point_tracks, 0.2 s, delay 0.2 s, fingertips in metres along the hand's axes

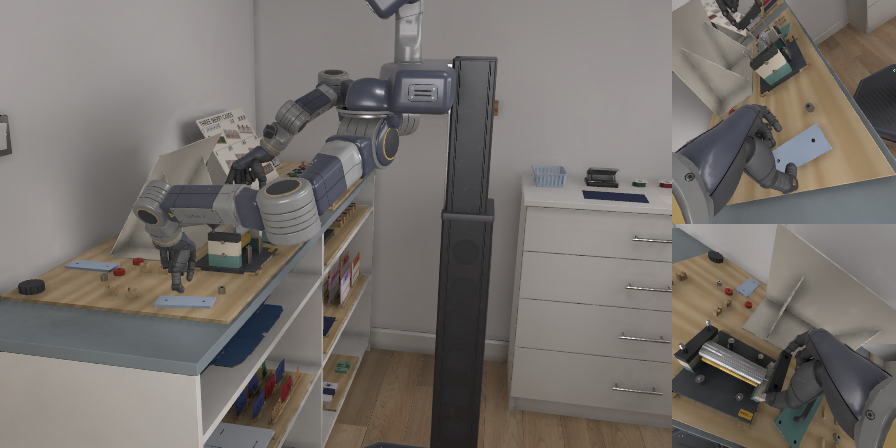R -230 -67 1756, -4 99 12, -98 -6 21, 48, tips 15 5 125, 14 89 125, 6 45 62, -10 43 56, -22 41 51. L -316 130 1446, -1 96 27, -4 27 -96, 37, tips 15 -11 112, 16 -82 114, 6 -44 74, -10 -40 66, -21 -39 60. Base. Camera 569, 1 -96 -27
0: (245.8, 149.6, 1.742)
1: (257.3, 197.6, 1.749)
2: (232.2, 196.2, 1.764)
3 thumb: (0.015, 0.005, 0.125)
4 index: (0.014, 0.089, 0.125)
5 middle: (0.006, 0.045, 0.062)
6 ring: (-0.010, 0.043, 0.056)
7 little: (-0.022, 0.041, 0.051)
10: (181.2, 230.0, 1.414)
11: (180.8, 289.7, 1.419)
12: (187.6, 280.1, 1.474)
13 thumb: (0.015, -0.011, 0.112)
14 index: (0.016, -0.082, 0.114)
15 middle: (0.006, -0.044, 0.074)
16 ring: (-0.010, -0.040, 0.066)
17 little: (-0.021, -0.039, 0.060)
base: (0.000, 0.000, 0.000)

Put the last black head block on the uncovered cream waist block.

0: (245.9, 153.7, 1.745)
1: (254.6, 201.5, 1.754)
2: (235.1, 200.4, 1.765)
3 thumb: (0.017, 0.034, 0.122)
4 index: (0.017, 0.060, 0.122)
5 middle: (0.006, 0.045, 0.063)
6 ring: (-0.011, 0.043, 0.056)
7 little: (-0.021, 0.041, 0.052)
10: (181.2, 230.0, 1.414)
11: (180.8, 289.7, 1.419)
12: (187.5, 280.1, 1.474)
